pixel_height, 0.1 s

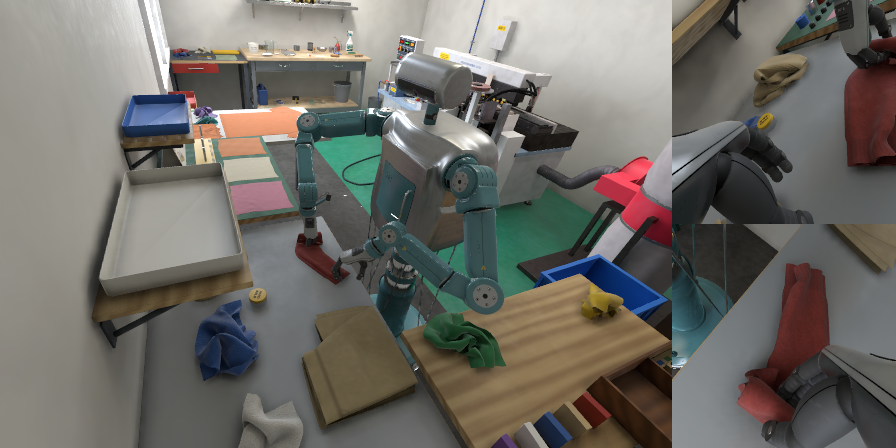R -46 822 1015, -10 85 52, 16 53 -83, 16, tips 15 31 124, 21 61 125, 4 63 125. L 100 747 730, 0 100 0, 100 0 -2, 45, tips 15 -17 124, 21 -77 126, 4 -77 125. Base. Camera 860, 4 59 80, 100 -7 0

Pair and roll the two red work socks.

R309235042519496505501t500499500i500500501m500500499 L349275113500500500499t500501500i500500500m500499500 B500500500
